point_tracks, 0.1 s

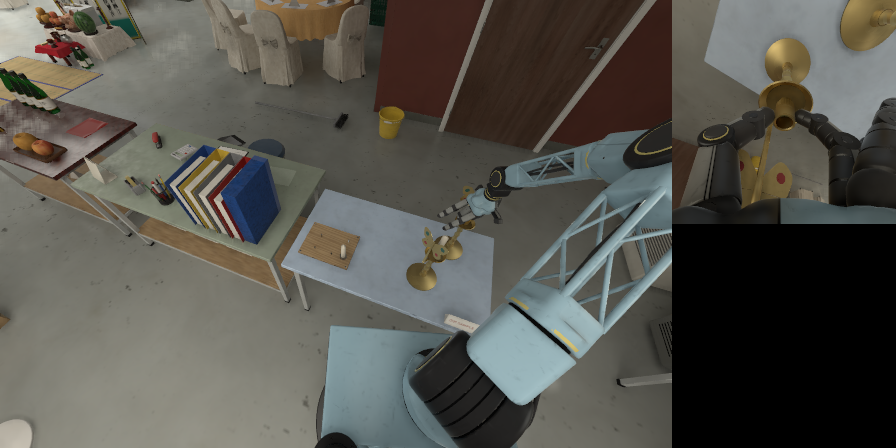R 568 -28 1105, 0 44 90, -98 18 -9, 25, tips 0 -25 175, 30 123 159, 0 24 177, -30 121 160. Base. Camera 1134, 0 -59 -81
0: (482.6, 202.0, 0.998)
1: (473.0, 215.5, 1.108)
2: (463.2, 217.4, 1.103)
3: (0.000, -0.025, 0.175)
4: (0.030, 0.123, 0.159)
5: (0.000, 0.024, 0.177)
6: (-0.030, 0.121, 0.160)
base: (0.000, 0.000, 0.000)

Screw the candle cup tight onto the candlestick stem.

0: (482.7, 201.8, 0.997)
1: (471.4, 216.7, 1.104)
2: (464.9, 215.9, 1.106)
3: (0.000, -0.007, 0.168)
4: (0.030, 0.116, 0.165)
5: (0.000, -0.007, 0.163)
6: (-0.030, 0.116, 0.164)
